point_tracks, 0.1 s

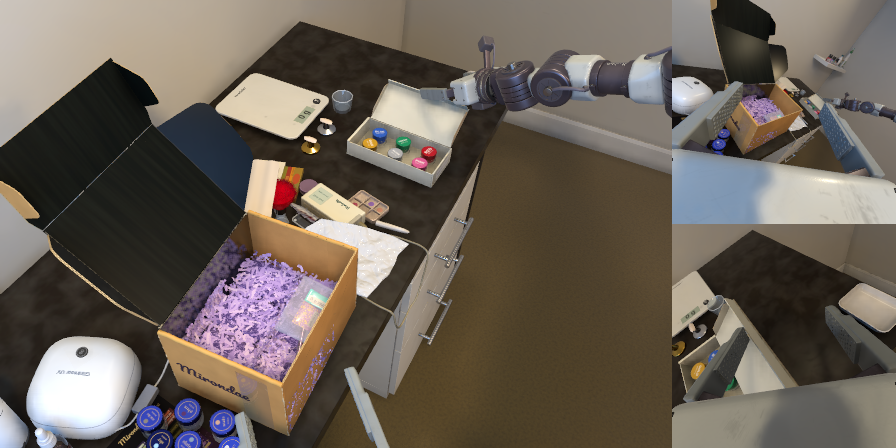R 241 -299 1309, -42 -21 88, 87 -36 33, 104. L -35 178 594, -31 -67 68, 93 -37 5, 104. Camera 890, 0 -66 -75
0: (481.8, 84.8, 1.203)
1: (422.9, 93.0, 1.289)
2: (469.5, 76.4, 1.329)
10: (336.8, 528.6, 0.512)
11: (357.7, 380.2, 0.597)
12: (239.9, 429.5, 0.591)

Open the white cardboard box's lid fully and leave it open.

0: (482.5, 82.7, 1.195)
1: (423.2, 91.1, 1.280)
2: (470.2, 74.3, 1.321)
10: (336.7, 528.4, 0.512)
11: (357.6, 380.0, 0.597)
12: (239.8, 429.3, 0.591)
